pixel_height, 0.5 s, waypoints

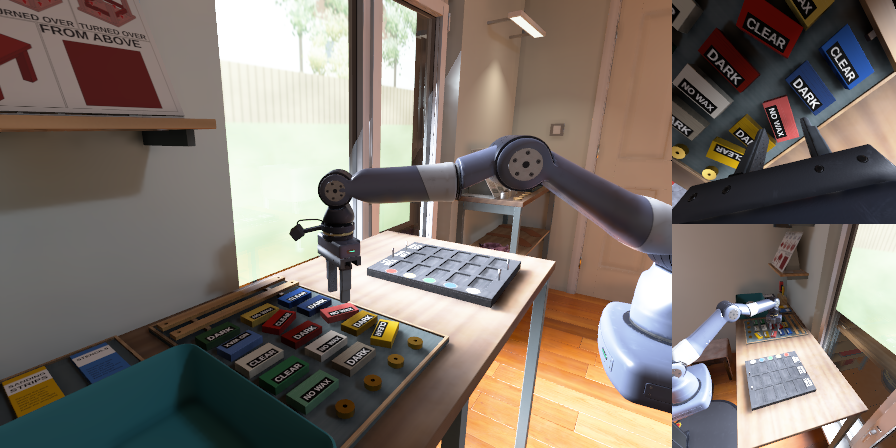R 1 330 720, 0 100 1, -45 -1 89, 48. Base. Camera 395, 0 24 97, 100 1 0

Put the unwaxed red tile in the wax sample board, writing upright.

R339306028500499500500
